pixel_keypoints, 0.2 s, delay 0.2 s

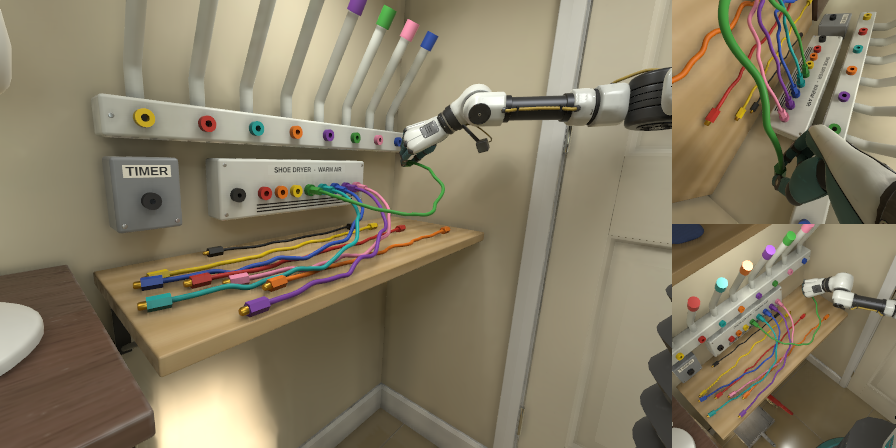R 200 -171 891, -17 39 91, -94 22 -27, 4, tips 15 33 124, 16 59 125, 7 45 62, -10 43 56, -22 42 51. Base. Camera 979, 3 -98 -20

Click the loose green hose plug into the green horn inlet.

R585326427558375427555376424t505533484i507466482m500500500r500500500l500500501 B500500500
